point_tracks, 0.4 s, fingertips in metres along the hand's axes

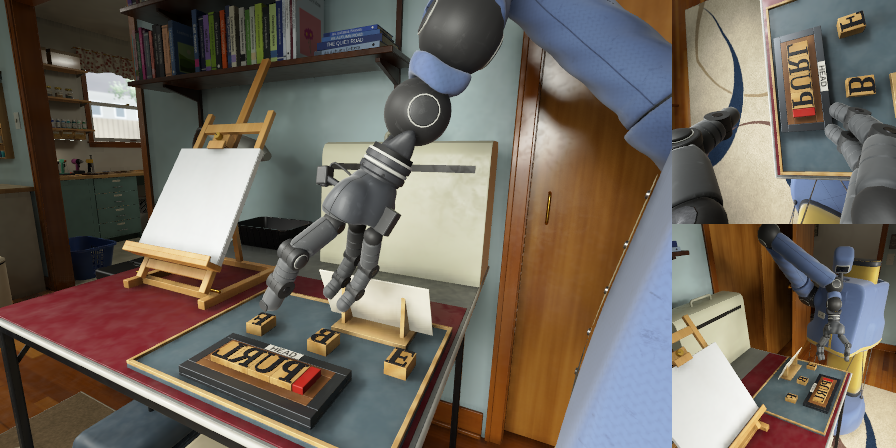R -33 93 482, -49 85 21, 58 13 81, 112, tips 0 -68 177, 15 66 178, -15 67 178. Base. Camera 361, 0 -98 -20
0: (355.4, 215.7, 0.456)
1: (275.2, 294.1, 0.429)
2: (338.7, 291.4, 0.535)
3 thumb: (0.000, -0.068, 0.177)
4 index: (0.015, 0.066, 0.178)
5 middle: (-0.015, 0.067, 0.178)
base: (0.000, 0.000, 0.000)

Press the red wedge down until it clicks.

0: (380.3, 190.0, 0.459)
1: (301.8, 265.3, 0.424)
2: (359.9, 273.2, 0.530)
4 index: (0.015, 0.067, 0.178)
